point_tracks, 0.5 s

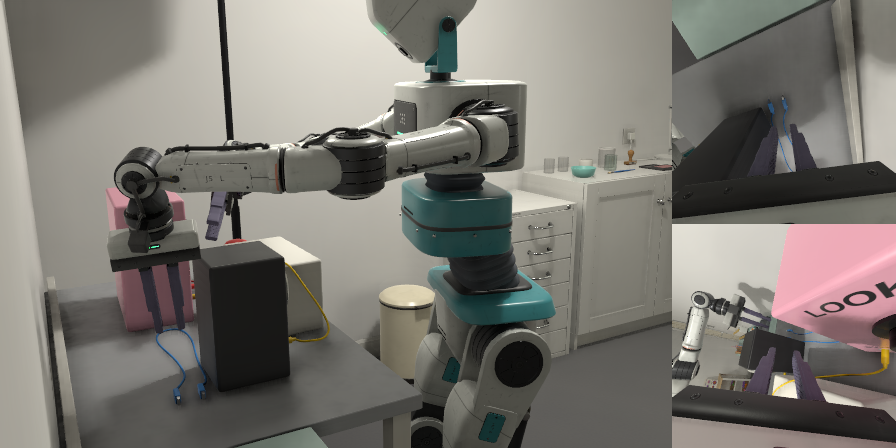R -254 7 1339, -3 65 -76, -19 74 64, 31. L -266 156 1038, 3 88 47, -97 14 -20, 23. Base. Camera 520, -3 -97 -23
0: (221.2, 190.8, 1.431)
1: (212.7, 216.9, 1.323)
2: (210.9, 235.4, 1.356)
10: (156.3, 256.1, 0.982)
11: (154.9, 322.7, 1.034)
12: (182.0, 318.1, 1.043)
base: (0.000, 0.000, 0.000)

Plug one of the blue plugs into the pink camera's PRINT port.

0: (221.3, 190.9, 1.431)
1: (212.8, 217.0, 1.323)
2: (211.1, 235.5, 1.356)
10: (177.4, 292.4, 0.987)
11: (173.5, 357.7, 1.037)
12: (200.2, 351.7, 1.049)
